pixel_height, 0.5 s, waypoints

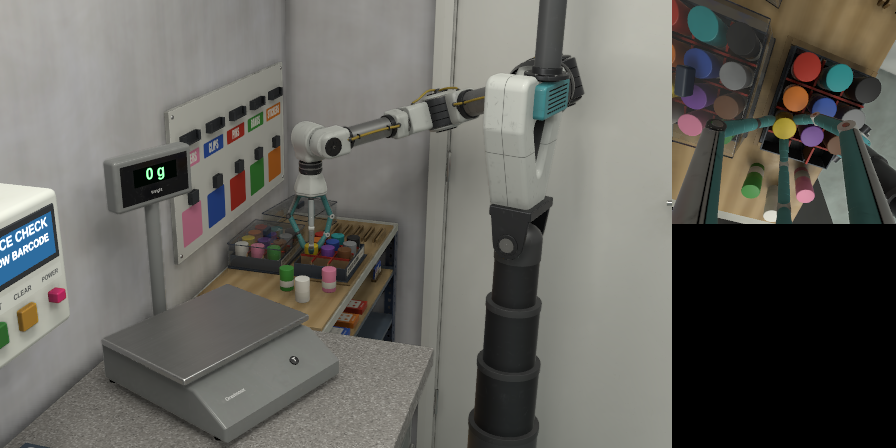R -62 808 2017, 0 100 0, 89 0 -46, 30, tips 0 -21 198, 19 11 199, -19 11 199. Base. Camera 878, 0 35 94, 100 0 0

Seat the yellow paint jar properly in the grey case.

R310245070500500500501t500499500i501500500m499501500 B500500500
